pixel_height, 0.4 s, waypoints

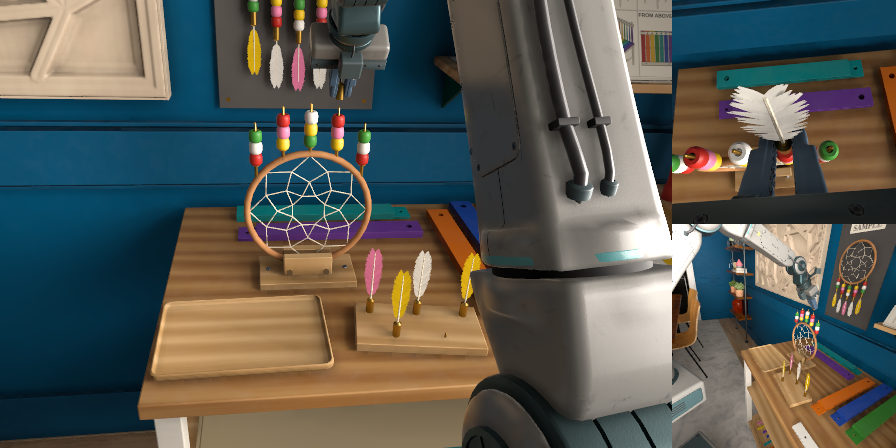R 18 227 882, -7 79 61, 99 0 13, 12. Base. Camera 590, 2 48 88, 100 -5 0

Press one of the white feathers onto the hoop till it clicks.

R339089358500500500488 B500500500
